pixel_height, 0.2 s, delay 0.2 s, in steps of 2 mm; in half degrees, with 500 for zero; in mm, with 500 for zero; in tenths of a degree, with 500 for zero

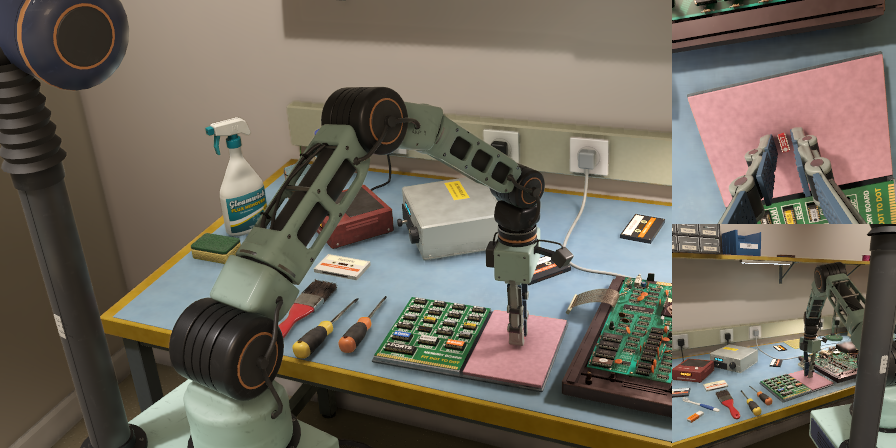R 221 956 1369, -1 100 -1, -36 -1 -93, 19. Base. Camera 1815, -5 46 89, 99 10 0

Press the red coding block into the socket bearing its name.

R517328430500499500481 B500500500
